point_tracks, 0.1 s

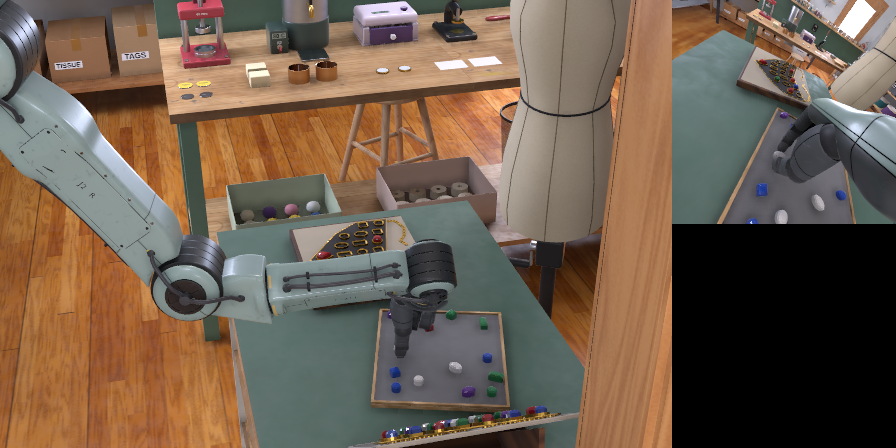R 109 195 1588, -9 85 52, 13 -51 85, 3, tips 20 39 148, 22 70 150, 8 52 84, -13 49 75. Camera 993, -3 -87 -49
0: (410.4, 281.2, 1.526)
1: (400.3, 344.6, 1.578)
2: (401.3, 336.1, 1.598)
3: (0.020, 0.039, 0.148)
4: (0.022, 0.070, 0.150)
5: (0.008, 0.052, 0.084)
6: (-0.013, 0.049, 0.075)

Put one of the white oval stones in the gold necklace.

0: (407.7, 270.9, 1.530)
1: (397.8, 334.0, 1.584)
2: (398.6, 326.7, 1.601)
3: (0.020, 0.042, 0.148)
4: (0.022, 0.068, 0.150)
5: (0.008, 0.052, 0.085)
